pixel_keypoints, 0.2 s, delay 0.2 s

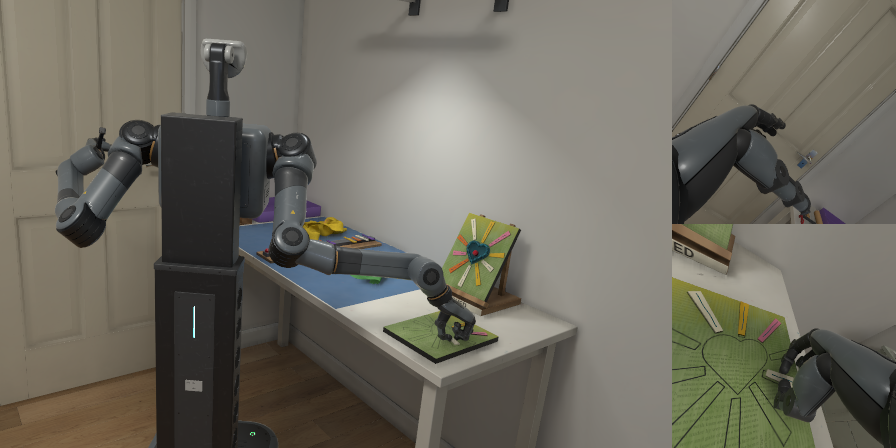R 313 312 1459, -8 96 26, 99 6 8, 1, tips 17 33 107, 25 56 109, 6 45 63, -13 42 57. L -748 -258 1854, 41 -10 91, 88 28 -37, 96, tips 17 13 122, 29 -106 123, 6 -107 125, -18 -107 121. Camera 683, 8 -96 -27

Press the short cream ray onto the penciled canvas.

R623615502610676502621678502t500499500i500501500m500500500r500499500 L250383500
